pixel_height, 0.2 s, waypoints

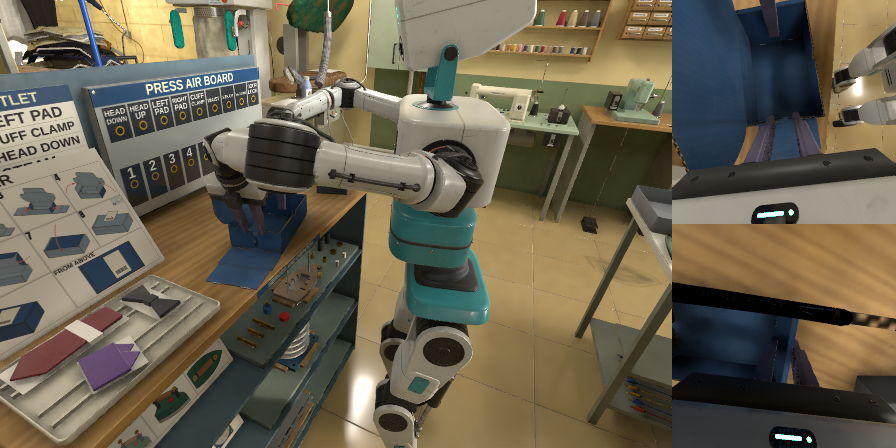R -149 488 993, -1 100 -1, 21 1 98, 24. L -197 451 774, 7 92 38, 98 1 -20, 33. Base. Camera 525, 1 49 87, 100 -3 0

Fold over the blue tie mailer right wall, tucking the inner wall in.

R283204027501500500476 L252229066499500499501 B500500500
